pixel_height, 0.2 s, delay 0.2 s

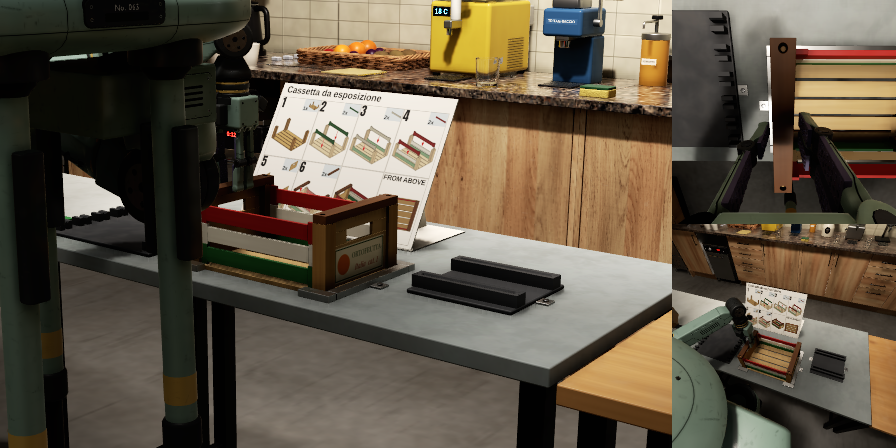R -180 389 1944, 0 100 1, 80 0 -61, 36. Base. Camera 522, 0 24 97, 100 -1 0

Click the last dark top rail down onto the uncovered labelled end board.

R229149187499500501545 B500500500
